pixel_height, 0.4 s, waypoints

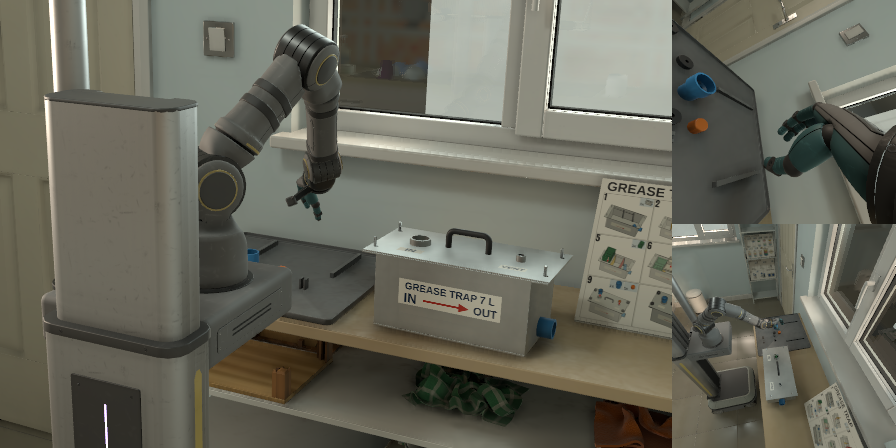R -34 525 1918, 19 89 43, -41 -32 85, 36, tips 13 15 104, 18 64 105, 4 63 105. Base. Camera 692, 1 28 96, 100 -3 0

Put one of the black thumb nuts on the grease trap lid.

R258220137475474507501t500500500i500500500m500500500 B500500500
